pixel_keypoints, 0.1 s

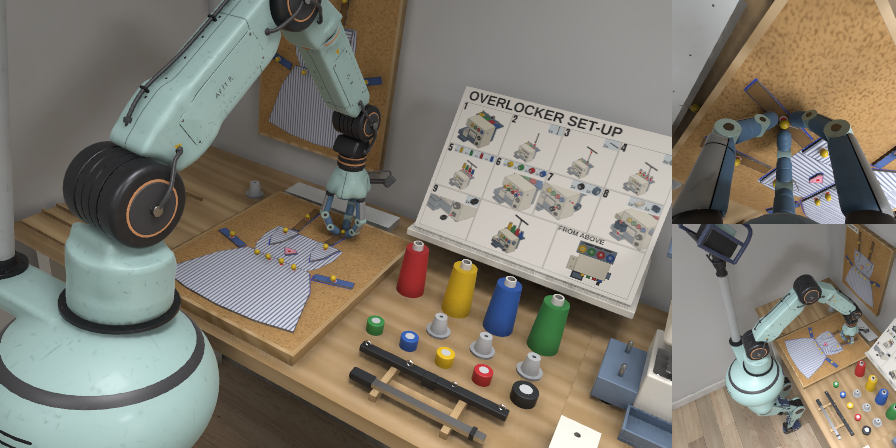R 17 10 1309, -9 87 48, -31 44 -85, 17, tips 0 -17 147, 14 8 147, -14 8 147. Base. Camera 668, 9 -87 -49

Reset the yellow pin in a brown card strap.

R512432500508502496505510503t500504500i495497500m504497500 B500500500
